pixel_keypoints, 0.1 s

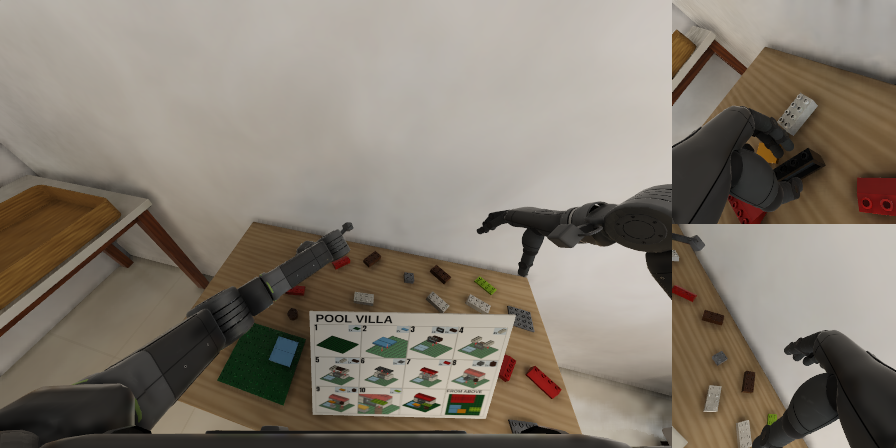R 366 54 494, 0 68 73, -26 -71 66, 96, tips 15 -12 123, 21 106 124, 4 106 125, -13 107 122, -28 104 102. L -82 138 801, 0 68 73, 82 42 -39, 32, tips 15 -23 124, 24 -70 126, 6 -70 125, -10 -40 66, -22 -40 59. Base. Head 0 47. Camera 725, 0 -68 -73

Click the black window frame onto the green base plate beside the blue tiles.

R699476500685568500645507500t500500500i500500500r500500500l500500500 L473526502483563499470551505t500500500m500500500r500500500l500500500 B500500500
